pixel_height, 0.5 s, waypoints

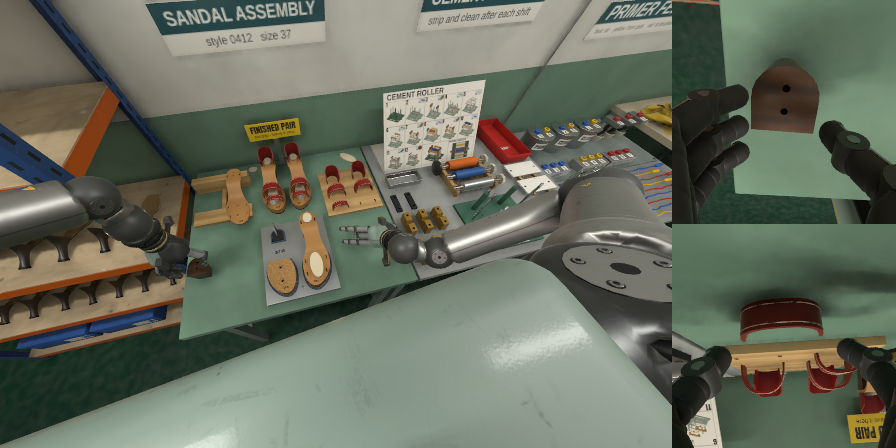R 121 669 400, -20 70 68, -96 -1 -28, 75, tips 0 -47 145, 23 101 131, 0 45 147, -23 102 129. L -422 619 241, -1 100 0, 97 1 23, 50, tips 0 35 145, 23 -33 147, 0 -33 147, -23 -32 146. Base. Head -19 58. Camera 709, 0 85 53, 100 0 0

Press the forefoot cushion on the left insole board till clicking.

R369229022499499499501t500500500i500502499m500500500r500500500 L190264090500500500501t500500500i500500500m500500500r500500500 B500500500
